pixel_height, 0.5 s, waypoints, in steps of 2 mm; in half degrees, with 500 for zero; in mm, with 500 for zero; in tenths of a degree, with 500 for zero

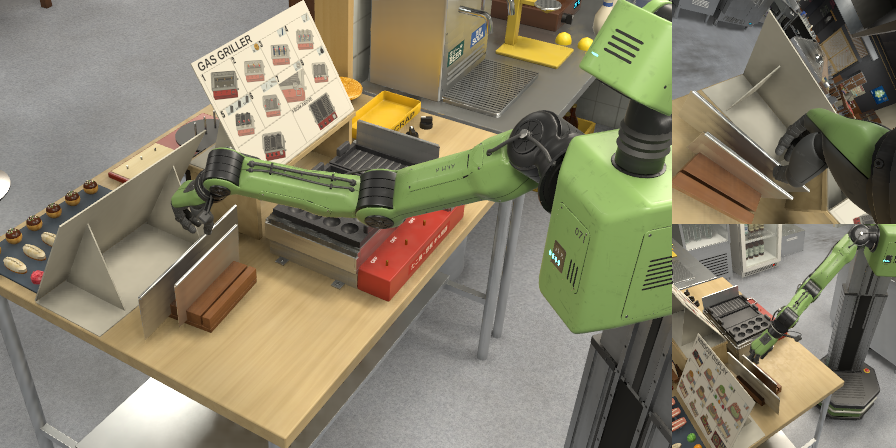R -270 991 1314, 14 96 26, -87 -1 48, 15, tips 15 32 124, 24 62 126, 6 62 125, -10 40 66. Base. Camera 2008, 0 60 80, 100 0 0

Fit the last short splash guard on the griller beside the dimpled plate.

R206252473499496501501t500500500m500500500r500500500 B500500500
